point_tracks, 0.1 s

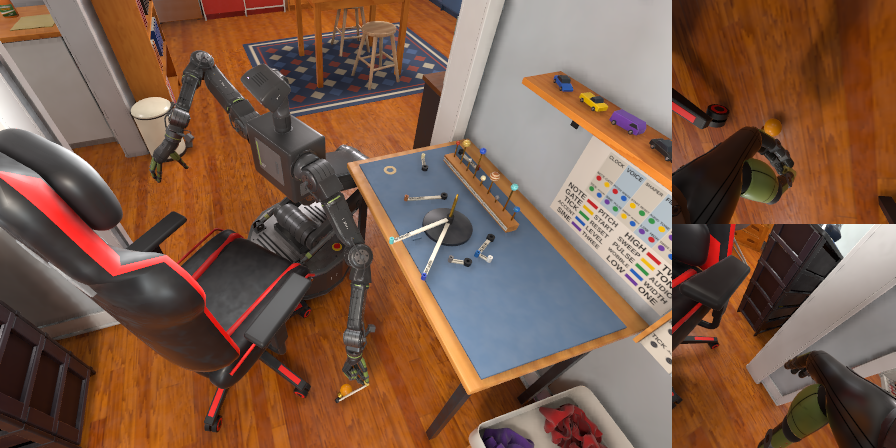R -656 -205 1456, 0 67 74, -74 50 -45, 96, tips 15 -12 123, 21 106 124, 4 106 125, -13 107 122, -28 104 102. L 113 602 1401, 49 87 1, 54 -29 -79, 2, tips 16 -41 123, 24 -59 125, 5 -58 125, -10 -43 56, -22 -42 51. Base. Camera 1604, -1 -67 -74
0: (160.6, 147.0, 1.368)
1: (184.7, 165.7, 1.482)
2: (157.4, 178.3, 1.430)
3: (0.015, -0.012, 0.123)
4: (0.021, 0.106, 0.124)
5: (0.004, 0.106, 0.125)
6: (-0.013, 0.107, 0.122)
7: (-0.028, 0.104, 0.102)
10: (349.1, 352.2, 1.399)
11: (366.1, 379.4, 1.392)
12: (362.6, 379.1, 1.410)
13: (0.016, -0.041, 0.123)
14: (0.024, -0.059, 0.125)
15: (0.005, -0.058, 0.125)
16: (-0.010, -0.043, 0.056)
17: (-0.022, -0.042, 0.051)
base: (0.000, 0.000, 0.000)

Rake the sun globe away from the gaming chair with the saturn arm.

0: (160.6, 147.1, 1.368)
1: (184.7, 165.7, 1.483)
2: (157.4, 178.3, 1.430)
10: (349.7, 352.1, 1.398)
11: (365.8, 380.1, 1.388)
12: (362.9, 379.6, 1.404)
13: (0.015, -0.062, 0.113)
14: (0.021, -0.046, 0.120)
15: (0.005, -0.048, 0.119)
17: (-0.021, -0.042, 0.051)
